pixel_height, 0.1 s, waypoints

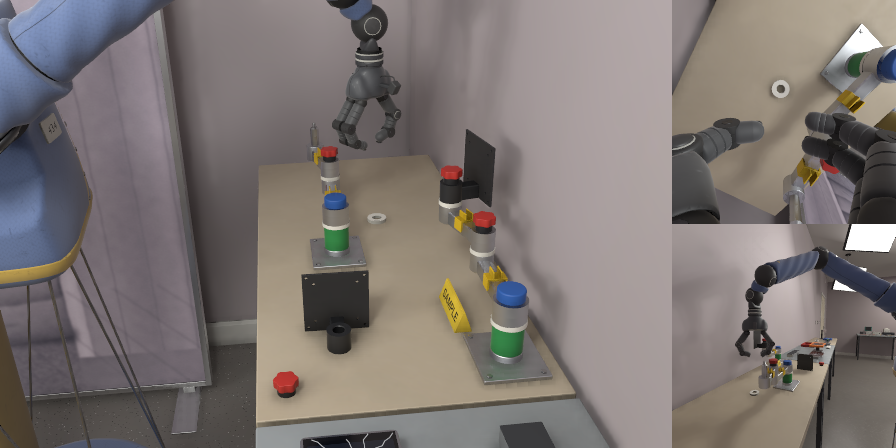R 58 526 1481, -1 100 -1, -78 -1 -63, 42, tips 0 -33 159, 15 32 160, -15 31 160. Base. Camera 712, -1 44 90, 100 3 0

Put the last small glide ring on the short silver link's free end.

R378182096502471498499t500500499i500500500m500500500 B501500500
